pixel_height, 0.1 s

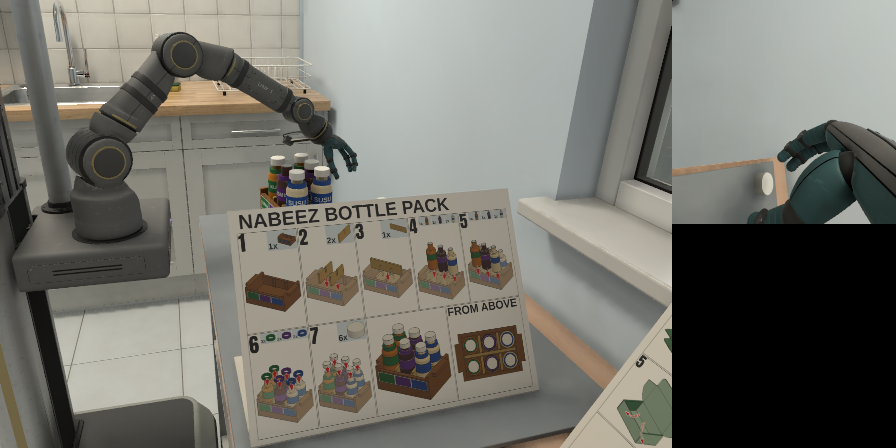R 30 433 1378, 34 92 -17, 59 -7 81, 53, tips 13 6 105, 18 72 106, 3 72 106. Base. Camera 540, 1 39 92, 100 -2 0

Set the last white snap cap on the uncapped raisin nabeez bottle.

R356175092500500500500t500501500i500500500m500500500 B500500500
